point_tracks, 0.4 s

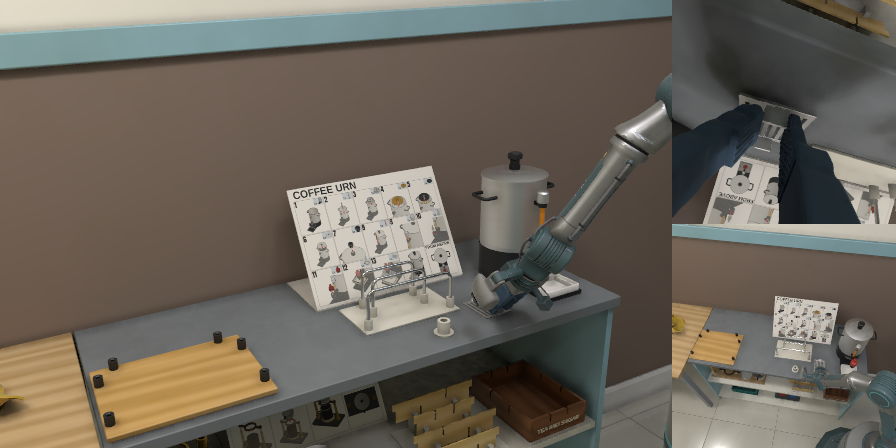R 362 188 1556, -27 54 79, -88 19 -44, 21. Base. Camera 1550, -4 -94 -33
0: (518.2, 279.8, 1.461)
1: (499.6, 302.7, 1.565)
2: (485.8, 307.0, 1.548)
base: (0.000, 0.000, 0.000)

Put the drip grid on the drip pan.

0: (519.1, 268.4, 1.452)
1: (496.9, 293.1, 1.552)
2: (490.0, 295.2, 1.543)
